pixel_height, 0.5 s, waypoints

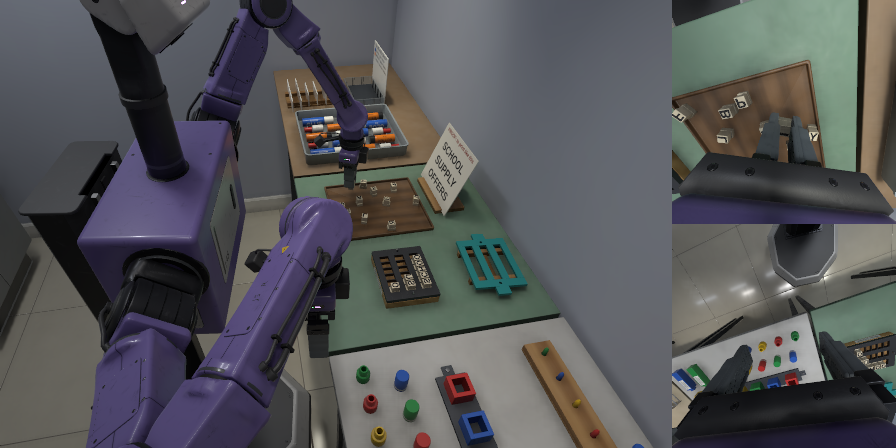R -22 583 389, 0 100 0, -3 0 100, 94. L 48 755 984, 0 100 0, 25 0 97, 17. Base. Camera 819, 1 69 73, 100 -1 0

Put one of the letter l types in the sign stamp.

R318321236 L379203085500564500494 B500500500
